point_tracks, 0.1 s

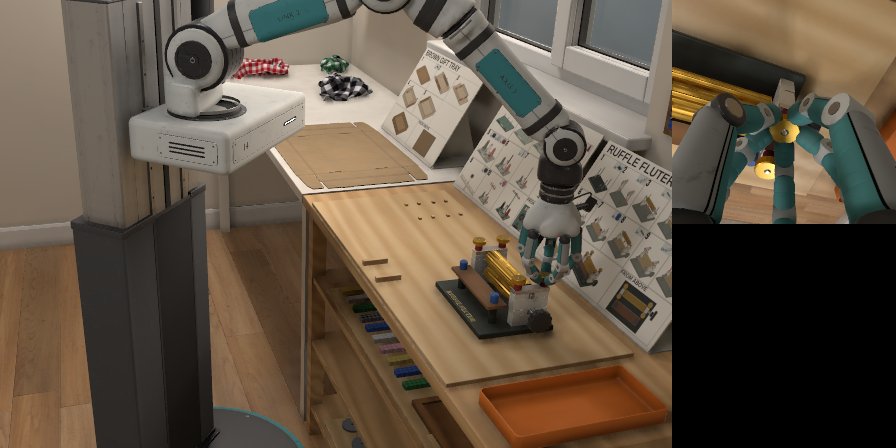R 383 91 1491, -3 91 40, -34 37 -87, 20, tips 0 -17 146, 18 -6 145, 10 15 145, -10 15 146, -16 -6 146. Base. Camera 792, 3 -92 -40
0: (552.7, 212.4, 1.443)
1: (544.9, 268.0, 1.509)
2: (542.5, 277.2, 1.474)
3: (0.000, -0.017, 0.146)
4: (0.018, -0.006, 0.145)
5: (0.010, 0.015, 0.145)
6: (-0.010, 0.015, 0.146)
7: (-0.016, -0.006, 0.146)
base: (0.000, 0.000, 0.000)

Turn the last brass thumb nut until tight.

0: (552.8, 212.6, 1.443)
1: (547.6, 270.7, 1.499)
2: (540.1, 274.8, 1.483)
3: (0.000, -0.006, 0.139)
4: (0.004, 0.001, 0.136)
5: (0.001, 0.001, 0.136)
6: (0.000, 0.000, 0.136)
7: (0.000, -0.001, 0.136)
